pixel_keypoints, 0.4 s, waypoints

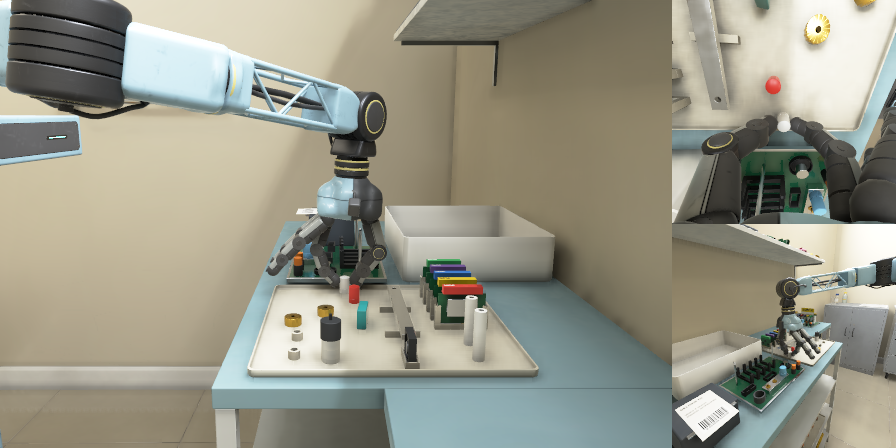R 16 90 986, -6 98 19, -100 -6 -1, 15, tips 0 -20 176, 30 124 157, 0 18 178, -30 124 157. Camera 321, 0 -98 -20

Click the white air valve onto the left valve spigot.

R512471500514571500502570500t500513494i500488509m500480491r500488510
